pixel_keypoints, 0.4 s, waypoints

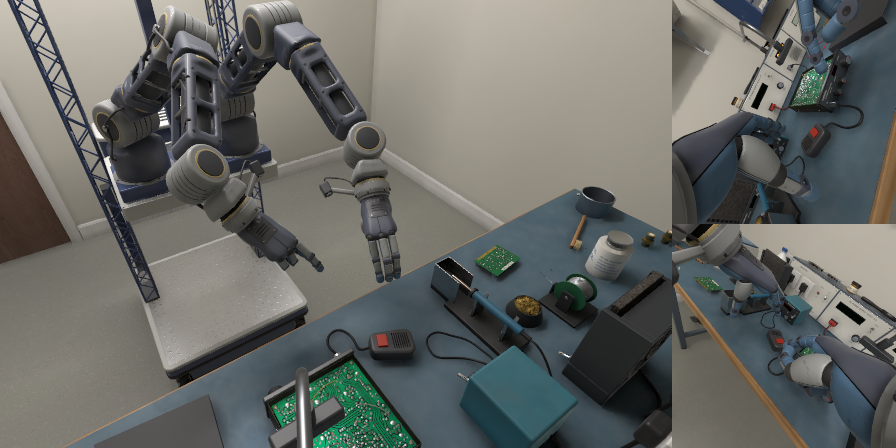R -76 63 694, 24 56 79, 76 40 -51, 0, tips 27 66 79, 24 92 102, 5 34 54, -8 32 49. L 76 70 708, 15 90 41, -8 -40 91, 80, tips 13 7 104, 18 -86 105, 3 -85 105, -11 -86 102. Camera 618, 0 -79 -62

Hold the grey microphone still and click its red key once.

done
